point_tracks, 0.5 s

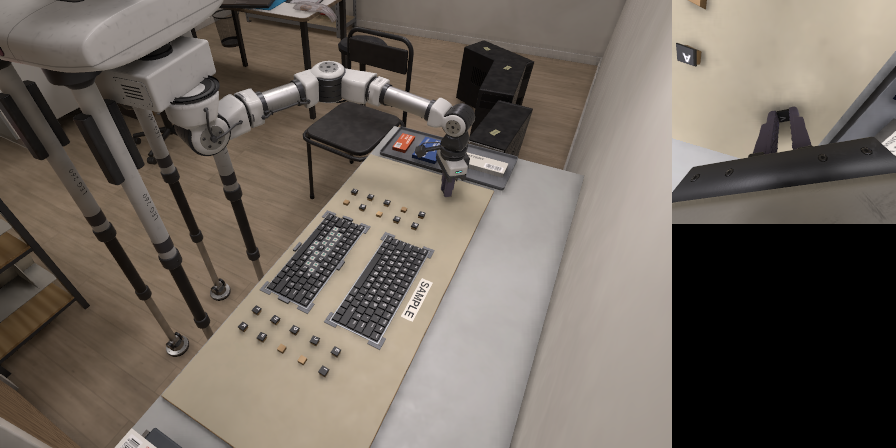R 315 -98 1176, 6 71 71, -13 -70 71, 17. Base. Camera 807, -5 -70 -71
0: (451.4, 154.0, 1.091)
1: (447.5, 192.8, 1.163)
2: (443.5, 184.7, 1.189)
base: (0.000, 0.000, 0.000)

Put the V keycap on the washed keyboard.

0: (430.4, 152.2, 1.049)
1: (428.4, 192.2, 1.122)
2: (423.0, 184.7, 1.145)
